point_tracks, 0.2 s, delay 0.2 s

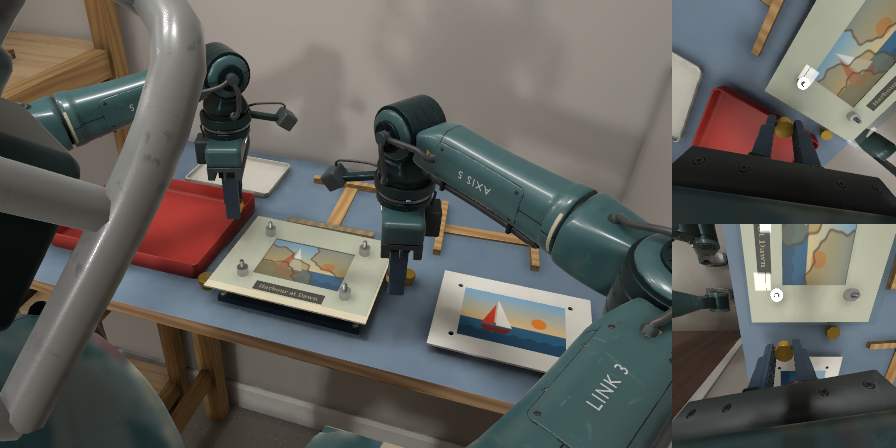R 77 68 721, -1 82 58, 8 -57 81, 24. L -154 -29 855, -2 83 56, 3 56 -83, 24. Base. Camera 546, 2 -82 -57
0: (402.5, 197.1, 0.652)
1: (395.3, 287.3, 0.703)
2: (395.2, 265.2, 0.738)
10: (226.4, 131.2, 0.788)
11: (231.8, 211.5, 0.837)
12: (235.3, 196.1, 0.873)
base: (0.000, 0.000, 0.000)

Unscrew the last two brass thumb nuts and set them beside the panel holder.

0: (402.3, 213.6, 0.664)
1: (391.8, 299.8, 0.717)
2: (398.6, 279.8, 0.749)
10: (227.7, 145.8, 0.801)
11: (228.6, 223.0, 0.852)
12: (240.1, 209.3, 0.884)
